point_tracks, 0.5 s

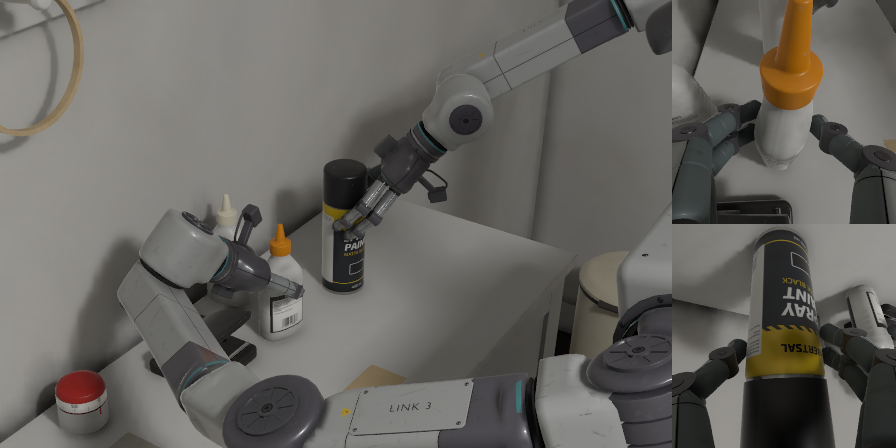R 18 -15 1658, -68 62 38, -4 49 -87, 63, tips 0 -41 146, 12 39 147, -12 40 147. L -80 83 1559, 46 24 86, 81 30 -51, 41, tips 0 30 145, 12 -26 147, -12 -30 147. Camera 919, 2 -87 -49
0: (404.6, 160.4, 1.612)
1: (348.0, 199.5, 1.694)
2: (346.3, 226.3, 1.622)
3: (0.000, -0.041, 0.146)
4: (0.012, 0.039, 0.147)
5: (-0.012, 0.040, 0.147)
10: (230.9, 264.6, 1.456)
11: (294.3, 289.5, 1.544)
12: (260.5, 275.4, 1.575)
13: (0.000, 0.030, 0.145)
14: (0.012, -0.026, 0.147)
15: (-0.012, -0.030, 0.147)

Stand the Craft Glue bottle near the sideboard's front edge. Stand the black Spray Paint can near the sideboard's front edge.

0: (404.5, 159.2, 1.611)
1: (347.7, 201.3, 1.685)
2: (346.4, 222.1, 1.629)
3: (0.000, -0.021, 0.142)
4: (0.012, 0.024, 0.144)
5: (-0.012, 0.023, 0.145)
10: (230.7, 263.0, 1.455)
11: (288.8, 285.8, 1.547)
12: (265.5, 276.2, 1.568)
13: (0.000, 0.012, 0.140)
14: (0.012, -0.013, 0.143)
15: (-0.012, -0.015, 0.143)
